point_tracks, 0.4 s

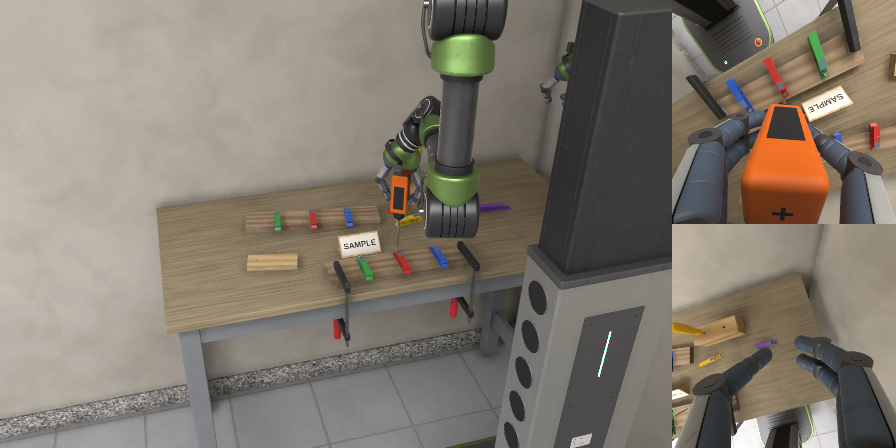R 578 -327 1775, -7 47 88, 100 1 8, 25, tips 0 -22 145, 12 20 146, -12 21 146. L 159 -67 1686, 1 84 55, -96 -15 25, 36, tips 0 27 144, 12 -26 146, -12 -26 146. Base. Camera 1038, -1 -85 -53
0: (574.2, 66.6, 1.670)
1: (548.2, 97.4, 1.773)
2: (564.9, 97.8, 1.777)
3: (0.000, -0.022, 0.145)
4: (0.012, 0.020, 0.146)
5: (-0.012, 0.021, 0.146)
10: (401.2, 152.5, 1.620)
11: (388.2, 194.3, 1.693)
12: (410.3, 197.4, 1.679)
13: (0.000, 0.027, 0.144)
14: (0.012, -0.026, 0.146)
15: (-0.012, -0.026, 0.146)
base: (0.000, 0.000, 0.000)

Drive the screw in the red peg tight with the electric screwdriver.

0: (574.2, 66.7, 1.670)
1: (548.2, 97.4, 1.773)
2: (564.9, 97.8, 1.777)
4: (0.012, 0.019, 0.146)
5: (-0.012, 0.020, 0.146)
10: (400.0, 152.7, 1.618)
11: (390.2, 195.2, 1.688)
12: (406.4, 197.4, 1.678)
13: (0.000, 0.002, 0.135)
14: (0.012, -0.006, 0.140)
15: (-0.012, -0.005, 0.139)
